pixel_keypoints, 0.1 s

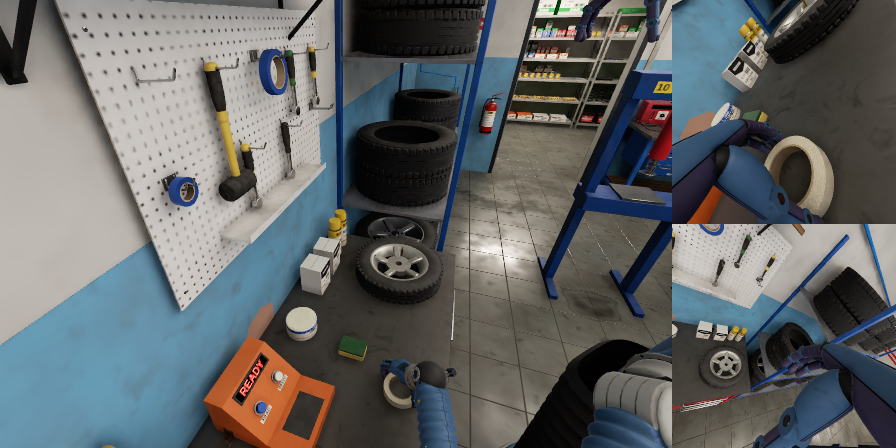R 596 -403 666, 2 84 54, -43 -48 76, 116, tips 15 -27 139, 23 111 142, 6 111 142, -11 111 137. L 216 534 1016, 2 84 54, 49 46 -74, 105, tips 15 16 142, 23 -104 142, 6 -105 142, -11 -101 138. Camera 1023, -1 -84 -54

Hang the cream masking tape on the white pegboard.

R805124500814219500743217500 L568710500576765506554722495t500480503i499511501m500506500r500503500
